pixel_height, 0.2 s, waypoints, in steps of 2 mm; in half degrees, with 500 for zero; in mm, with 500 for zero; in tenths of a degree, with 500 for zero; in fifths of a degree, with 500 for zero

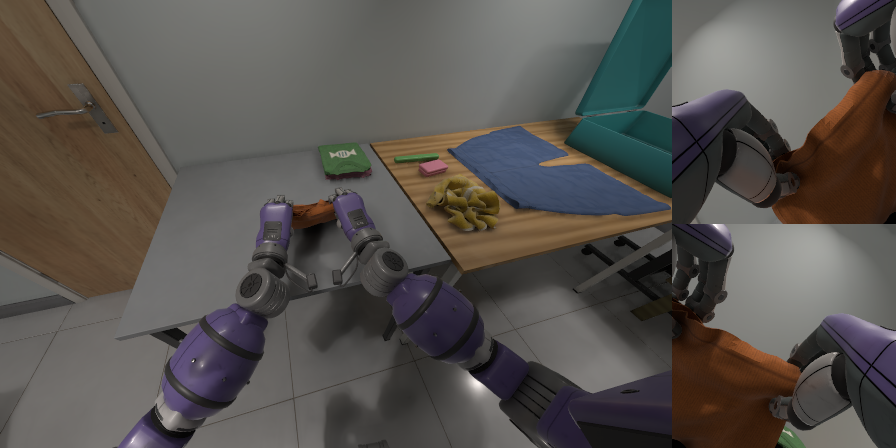R -1 387 418, -25 56 79, -24 -82 51, 4, tips 15 40 123, 21 58 125, 4 59 125, -12 54 122. L -119 387 394, -7 57 82, -3 82 -57, 5, tips 16 -39 123, 21 -59 125, 5 -59 125, -13 -55 122. Base. Head -11 47. Camera 1284, 0 73 68, 100 0 0

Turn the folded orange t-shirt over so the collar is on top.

R336211445500500500496t501507498i500495498m500498499 L288218445500499500495t500494498i499505499m500502499r500500500 B500500500 E501500
